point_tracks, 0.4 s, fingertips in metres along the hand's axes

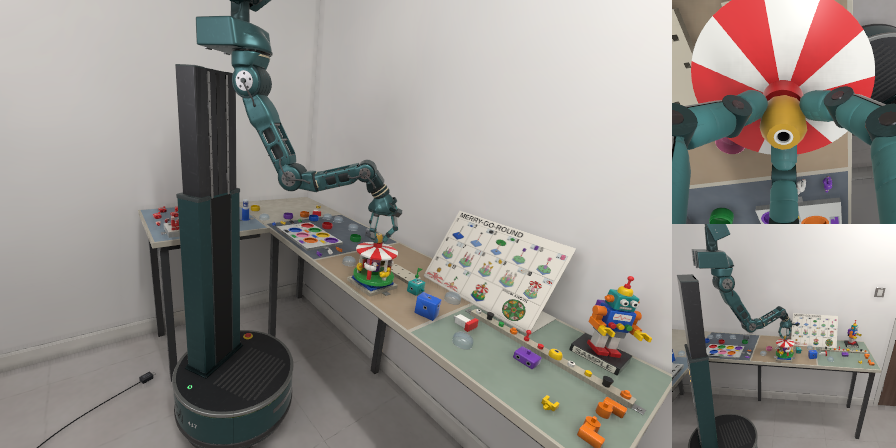R 151 48 1176, -9 94 32, -99 -11 5, 25, tips 0 -21 152, 18 10 152, -18 10 152. Base. Camera 1391, 9 -94 -32
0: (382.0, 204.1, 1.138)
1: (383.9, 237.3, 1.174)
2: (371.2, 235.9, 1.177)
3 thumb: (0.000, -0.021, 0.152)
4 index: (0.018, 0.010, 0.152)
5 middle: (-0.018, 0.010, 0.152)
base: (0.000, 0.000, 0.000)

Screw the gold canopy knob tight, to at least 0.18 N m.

0: (382.4, 204.0, 1.137)
1: (384.2, 236.4, 1.182)
2: (371.0, 236.4, 1.169)
3 thumb: (0.000, -0.024, 0.152)
4 index: (0.021, 0.012, 0.152)
5 middle: (-0.021, 0.012, 0.152)
